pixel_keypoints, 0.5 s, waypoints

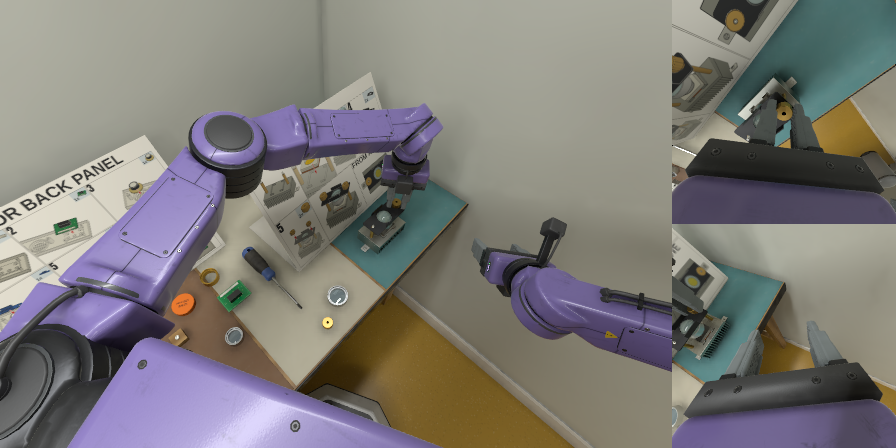R 318 51 607, 14 -27 95, 98 15 -10, 62. L 146 -55 729, 0 56 83, 99 13 -8, 23. Base. Head 18 56. Camera 674, 0 -56 -83

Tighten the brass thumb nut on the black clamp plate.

R684575500 L569410500561473489557456510 B500500499 E499499
